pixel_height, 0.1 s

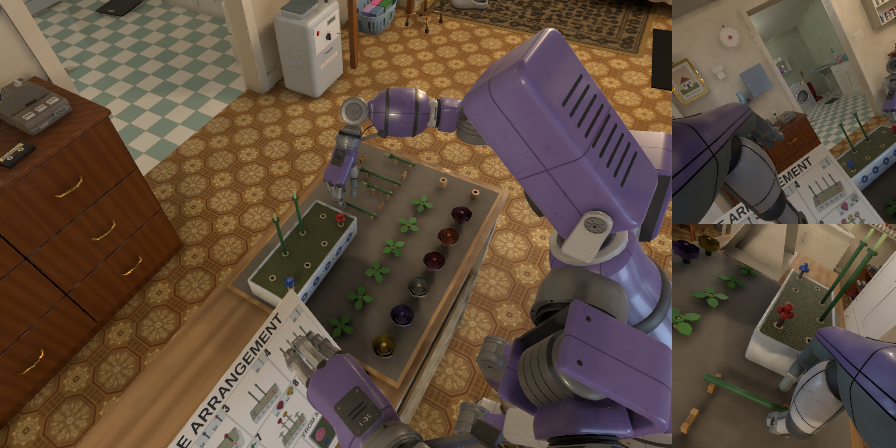R -26 856 759, 12 99 -8, -59 1 -80, 16, tips 15 25 124, 15 68 125, 7 44 74, -10 40 66. L -35 557 191, -23 88 42, 60 47 -65, 96, tips 15 12 123, 21 -106 124, 4 -106 125, -13 -107 122. Base. Camera 909, -5 78 62, 100 7 0

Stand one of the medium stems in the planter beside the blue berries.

R347198045500500500497t500503500i500497500m500500500r500500500 L337377352
